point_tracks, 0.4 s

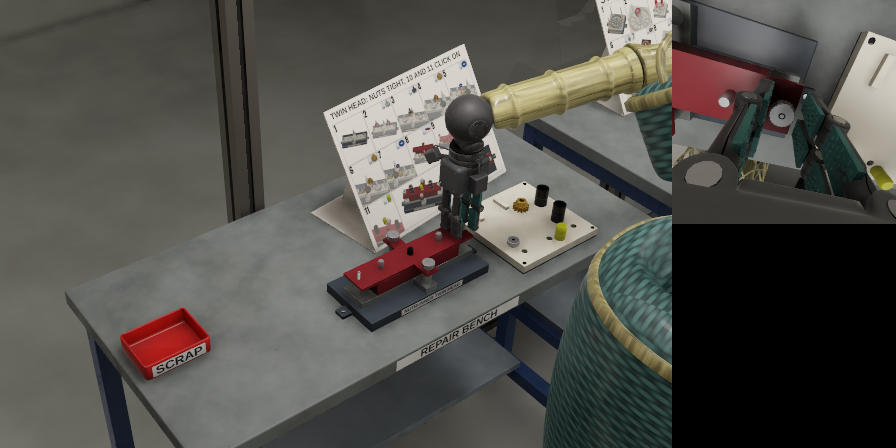R 240 -6 1859, 1 80 61, 82 -35 46, 31. Base. Camera 1211, 0 -80 -60
0: (463.5, 168.6, 1.787)
1: (448.8, 224.7, 1.848)
2: (468.7, 215.4, 1.871)
base: (0.000, 0.000, 0.000)

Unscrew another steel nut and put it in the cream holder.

0: (463.5, 169.0, 1.787)
1: (445.4, 218.8, 1.864)
2: (471.7, 221.9, 1.856)
